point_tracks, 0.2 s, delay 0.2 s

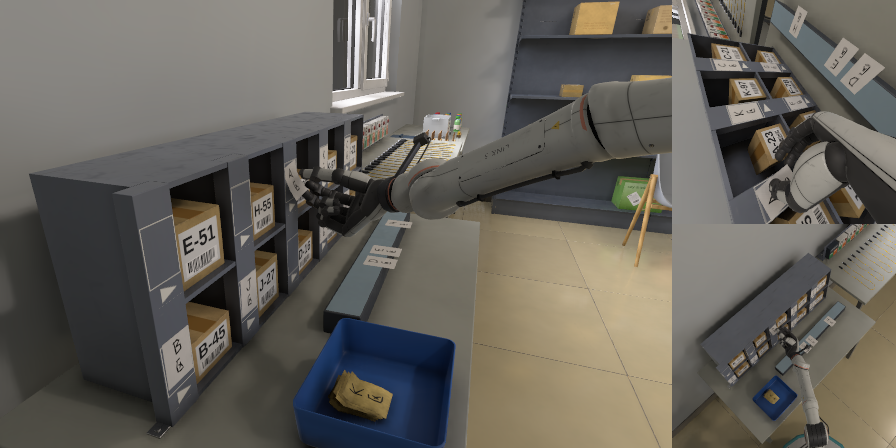R -56 -88 867, -92 -31 23, 5 51 86, 32, tips 21 40 176, 34 93 178, 9 93 177, -14 57 94, -31 55 85. Base. Camera 485, 1 -93 -36
0: (361.3, 198.7, 0.839)
1: (307.7, 174.8, 0.845)
2: (310.1, 189.1, 0.890)
3: (0.021, 0.040, 0.176)
4: (0.034, 0.093, 0.178)
5: (0.009, 0.093, 0.177)
6: (-0.014, 0.057, 0.094)
7: (-0.031, 0.055, 0.085)
base: (0.000, 0.000, 0.000)

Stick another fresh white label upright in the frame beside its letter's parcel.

0: (361.0, 198.7, 0.838)
1: (307.6, 174.1, 0.844)
2: (309.5, 189.2, 0.888)
4: (0.034, 0.094, 0.178)
5: (0.008, 0.092, 0.177)
6: (-0.014, 0.057, 0.093)
7: (-0.030, 0.055, 0.085)
